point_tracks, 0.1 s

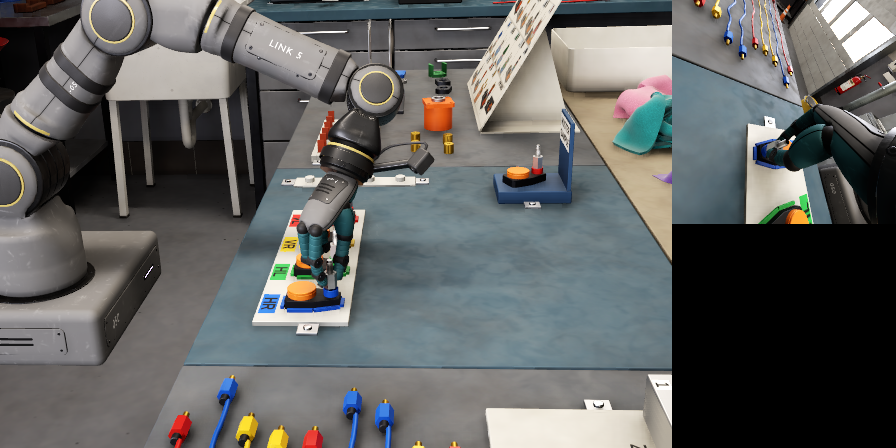R -10 58 1015, 4 93 37, -68 30 -67, 4, tips 16 27 104, 14 50 105, 6 37 53. Base. Camera 469, -4 -93 -37
0: (321.8, 175.1, 0.971)
1: (333.7, 269.9, 1.023)
2: (319.7, 276.7, 1.007)
3: (0.016, 0.027, 0.104)
4: (0.014, 0.050, 0.105)
5: (0.006, 0.037, 0.053)
base: (0.000, 0.000, 0.000)

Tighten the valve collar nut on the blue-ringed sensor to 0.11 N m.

0: (322.2, 174.6, 0.970)
1: (334.2, 269.2, 1.023)
2: (319.9, 276.6, 1.006)
4: (0.014, 0.052, 0.105)
5: (0.006, 0.038, 0.053)
